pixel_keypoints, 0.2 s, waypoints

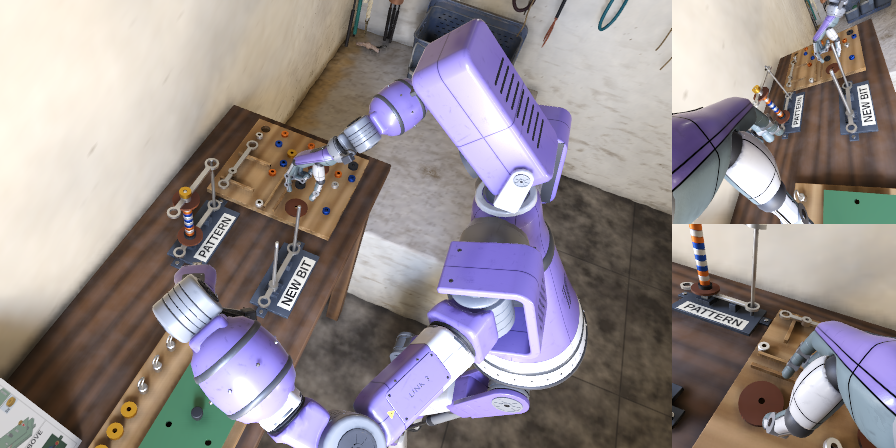R -89 -82 1448, -26 83 50, -92 -36 13, 30, tips 15 16 124, 15 77 125, 6 44 74, -10 40 66. L -223 147 983, -13 61 78, 14 79 -59, 96, tips 15 12 123, 21 -106 124, 4 -106 125, -13 -107 122. Base. Camera 1156, 13 -61 -78

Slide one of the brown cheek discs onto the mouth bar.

R473394500473463499452451500t500500500i500500500m500500500r500501500 L366570500 B500500500
